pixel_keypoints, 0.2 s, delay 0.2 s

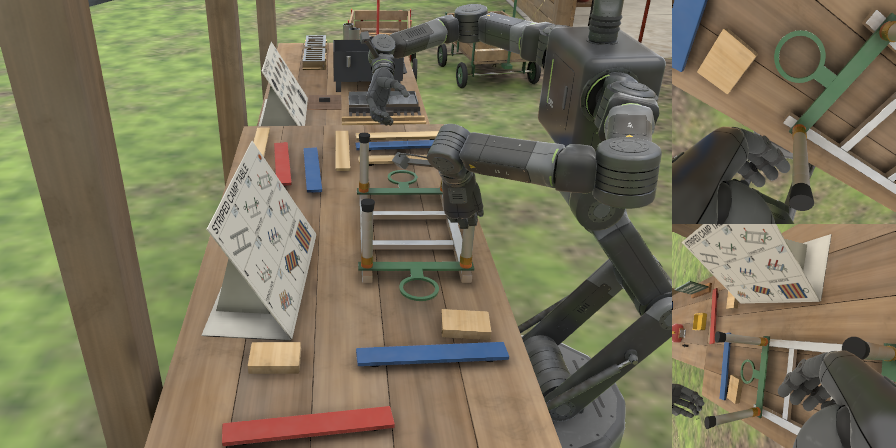R 154 -311 1753, 53 52 -67, -66 75 6, 60, tips 15 10 124, 21 84 125, 4 84 125, -13 85 122, -28 87 109. L 266 -58 1433, 34 -13 93, -5 -99 -12, 60, tips 15 -10 125, 21 -84 126, 4 -85 125, -12 -85 122, -27 -83 111. Base. Camera 1717, -1 -86 -51

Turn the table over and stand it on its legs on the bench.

R542324531562311511551358520t500500500i500500500m500500500r500500500l500500500 L644514502637462498649507504t500500500i500500500m500500500r500499500l499497499 B500500500
